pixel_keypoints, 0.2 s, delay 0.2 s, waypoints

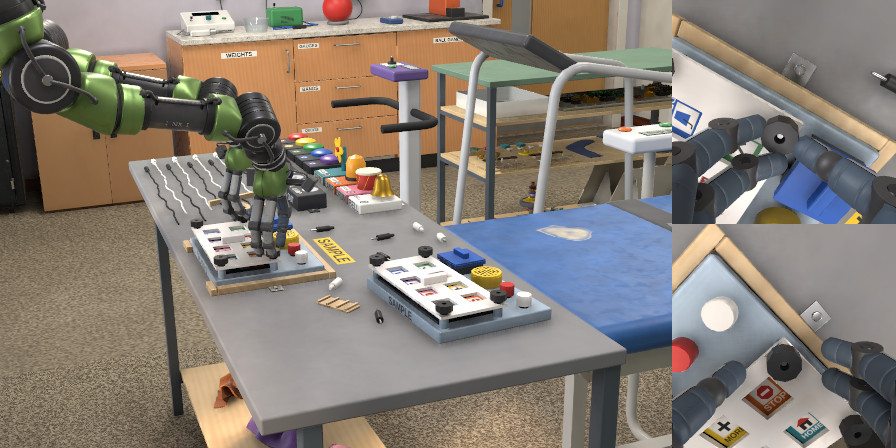R -111 34 1612, 0 97 23, -32 22 -92, 51, tips 0 -35 145, 12 33 146, -12 33 147. L -179 -23 1824, -2 97 25, 74 -15 66, 10, tips 0 15 143, 12 -20 147, -12 -4 142. Base. Camera 1387, -3 -95 -30

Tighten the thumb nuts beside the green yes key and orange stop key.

R416374459426472463407486455t500495500i500505500m500504500 L407381499418467504396473495t500516501i500488499m500477503 B500500501
